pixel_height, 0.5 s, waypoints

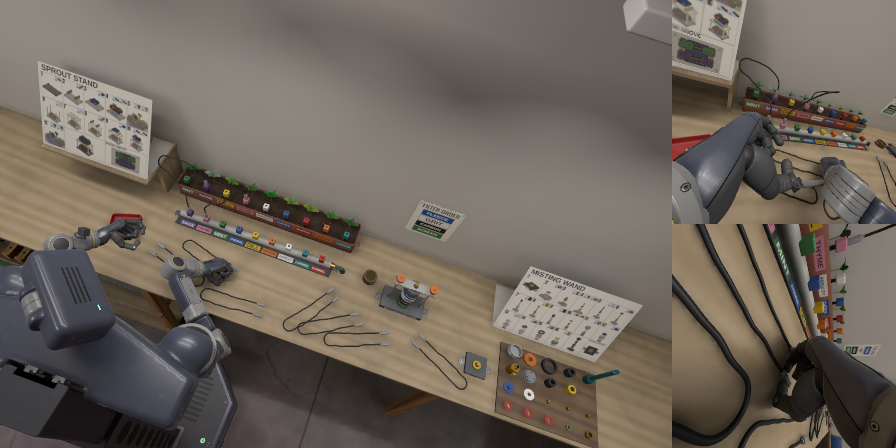R -204 1471 605, 50 81 -31, 53 -1 85, 4, tips 17 33 106, 18 60 108, 6 43 74, -10 40 66, -21 39 60. L -465 1265 648, 84 53 -11, -13 0 -99, 12, tips 18 -28 107, 17 -66 107, 6 -43 74, -10 -40 66, -21 -39 59. Base. Camera 1471, 13 85 51, 99 -15 0

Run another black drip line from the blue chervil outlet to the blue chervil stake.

R225279000499500500496t502514492i503486492m500500497r500500497l501500497 L143238206500500500501t500500500i500500500m500500500r500500499l500500500 B500500500
